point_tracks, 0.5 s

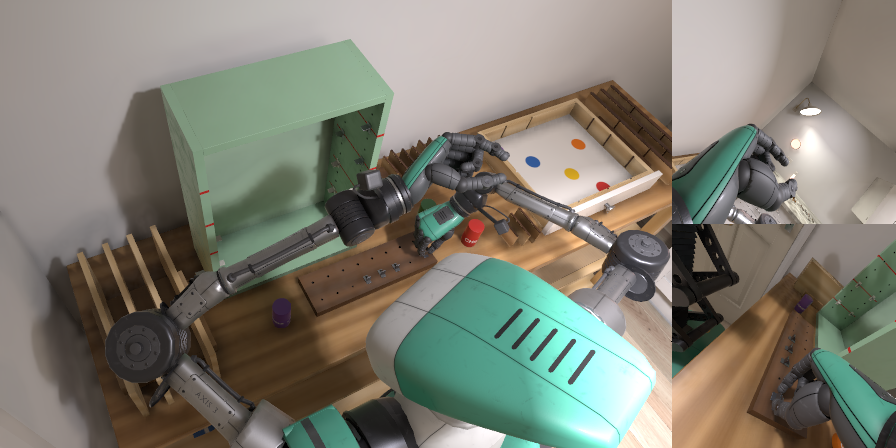R 219 65 1302, -15 60 79, -89 26 -36, 1, tips 15 35 124, 16 59 125, 6 44 68, -10 41 61, -22 40 55. L 229 -81 762, 98 15 -13, -19 93 -31, 9, tips 15 -30 124, 15 -65 125, 7 -43 74, -10 -40 66, -22 -39 59. Base. Camera 1126, 10 -57 -81
0: (440.6, 219.9, 1.208)
1: (429.4, 248.6, 1.306)
2: (422.0, 251.0, 1.299)
3: (0.015, 0.035, 0.124)
4: (0.016, 0.059, 0.125)
5: (0.006, 0.044, 0.068)
6: (-0.010, 0.041, 0.061)
7: (-0.022, 0.040, 0.055)
10: (412.2, 154.0, 0.777)
11: (496.1, 175.0, 0.757)
12: (498.0, 156.4, 0.766)
13: (0.015, -0.030, 0.124)
14: (0.015, -0.065, 0.125)
15: (0.007, -0.043, 0.074)
16: (-0.010, -0.040, 0.066)
17: (-0.022, -0.039, 0.059)
base: (0.000, 0.000, 0.000)

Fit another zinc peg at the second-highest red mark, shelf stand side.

0: (442.0, 204.4, 1.152)
1: (428.2, 239.2, 1.244)
2: (420.8, 240.6, 1.237)
3: (0.016, 0.040, 0.123)
4: (0.016, 0.054, 0.124)
7: (-0.021, 0.040, 0.055)
10: (412.1, 154.1, 0.777)
11: (496.1, 175.1, 0.757)
12: (498.0, 156.4, 0.766)
13: (0.015, -0.029, 0.124)
14: (0.015, -0.064, 0.125)
16: (-0.010, -0.041, 0.065)
17: (-0.021, -0.039, 0.059)
